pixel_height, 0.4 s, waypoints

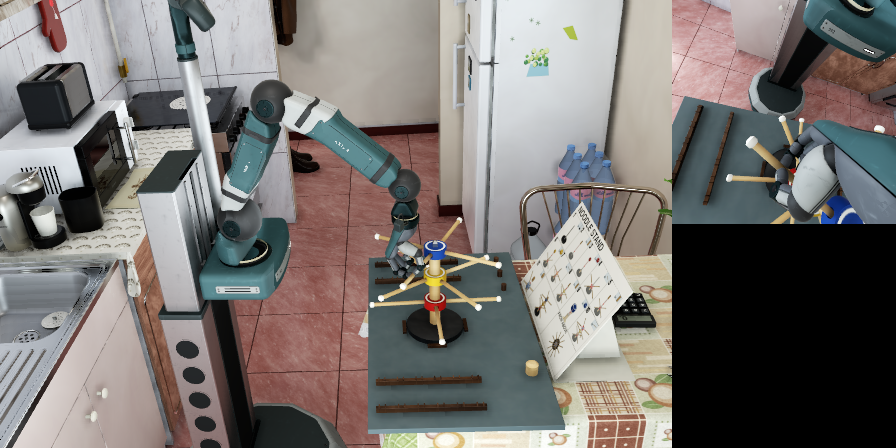R 122 944 1370, 50 80 -34, -66 60 45, 0, tips 18 37 105, 19 54 108, 6 45 63. Base. Camera 1192, -4 50 87, 100 8 0

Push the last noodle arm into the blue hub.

R415275247500502500501t501519490i505479482m500500500 B500500500
